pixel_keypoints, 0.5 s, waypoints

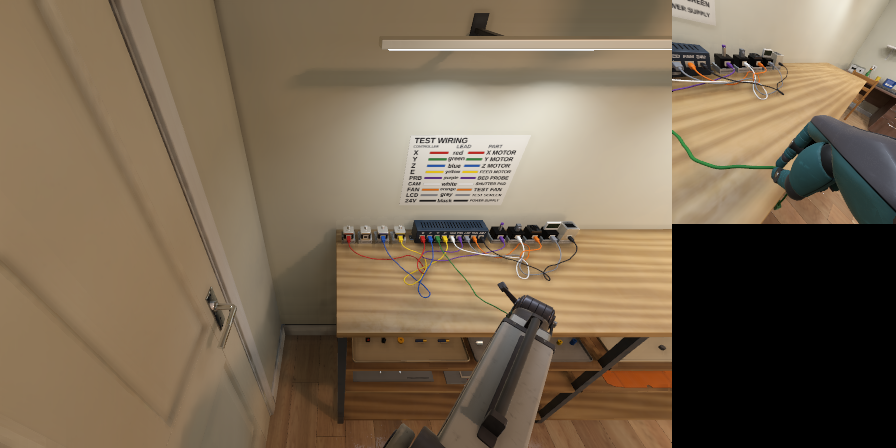R 541 281 916, -12 54 84, 93 -24 29, 0, tips 16 39 122, 17 52 120, 7 32 72, -8 28 64, -17 31 57. Base. Camera 1704, 0 -77 -64

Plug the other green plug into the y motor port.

R690587466666611471673611464t505534479i507468480m500500499r500500499l501500501 B500500500
